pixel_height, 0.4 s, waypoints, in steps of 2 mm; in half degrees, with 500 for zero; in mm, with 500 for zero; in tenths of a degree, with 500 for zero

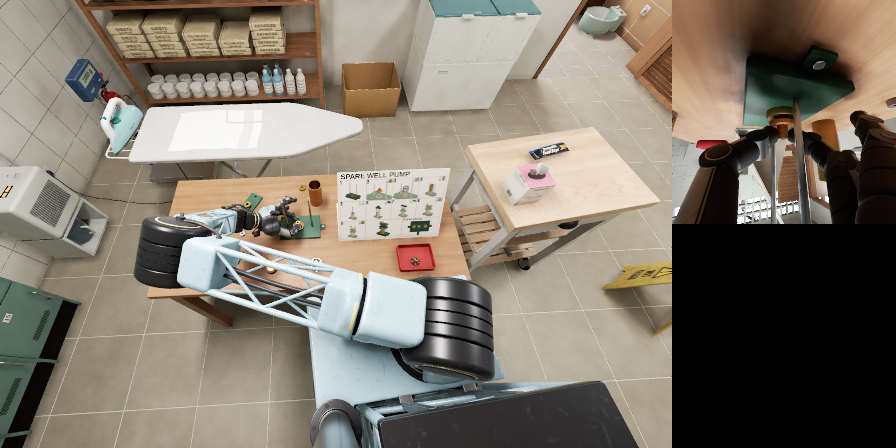R -167 1026 588, 69 65 32, -35 -8 93, 10, tips 0 -19 175, 30 95 176, 0 14 178, -30 95 176. Base. Camera 1880, 0 87 49, 100 0 0

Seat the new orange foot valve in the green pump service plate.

R295222423500500500490t500508497i500500500m500490495r500500500 B500500500
